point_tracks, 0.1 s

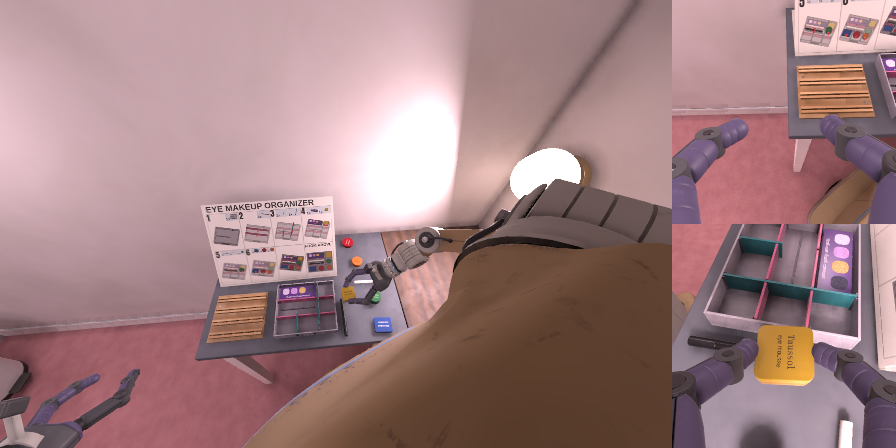R 44 220 718, -74 57 36, -25 -72 65, 37, tips 0 -26 146, 0 27 146. L -411 284 409, -8 -14 99, 99 -8 7, 52, tips 0 34 146, 0 -34 146. Base. Head -41 48. Camera 754, 0 -67 -74
0: (379.1, 273.3, 0.675)
1: (351.4, 300.1, 0.699)
2: (346.3, 283.7, 0.736)
3: (0.000, -0.026, 0.146)
4: (0.000, 0.027, 0.146)
10: (25.1, 454.8, 0.290)
11: (130.6, 376.1, 0.411)
12: (88.4, 381.1, 0.406)
13: (0.000, 0.034, 0.146)
14: (0.000, -0.034, 0.146)
base: (0.000, 0.000, 0.000)
head: (-0.723, 0.838)

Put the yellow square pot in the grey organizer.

0: (365.7, 269.3, 0.681)
1: (336.9, 291.8, 0.714)
2: (334.7, 279.9, 0.741)
3: (0.000, -0.017, 0.144)
4: (0.000, 0.014, 0.143)
10: (24.9, 454.7, 0.290)
11: (130.5, 376.0, 0.411)
12: (88.3, 381.0, 0.406)
13: (0.000, 0.035, 0.146)
